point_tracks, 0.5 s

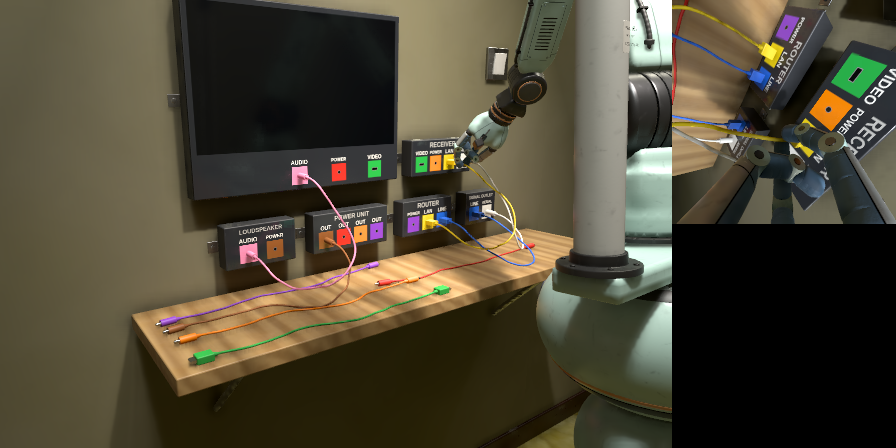R 321 -152 1261, -36 61 70, -42 -78 46, 15, tips 0 28 102, 8 1 145, -10 3 146. Base. Camera 1171, -1 -98 -22
0: (490.4, 126.6, 1.176)
1: (466.5, 167.5, 1.252)
2: (458.9, 157.3, 1.269)
3: (0.000, 0.028, 0.102)
4: (0.008, 0.001, 0.145)
5: (-0.010, 0.003, 0.146)
base: (0.000, 0.000, 0.000)

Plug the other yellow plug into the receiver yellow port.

0: (490.4, 126.5, 1.177)
1: (466.5, 167.5, 1.253)
2: (458.8, 157.1, 1.269)
3: (0.000, 0.029, 0.102)
4: (0.008, 0.004, 0.146)
5: (-0.008, 0.004, 0.146)
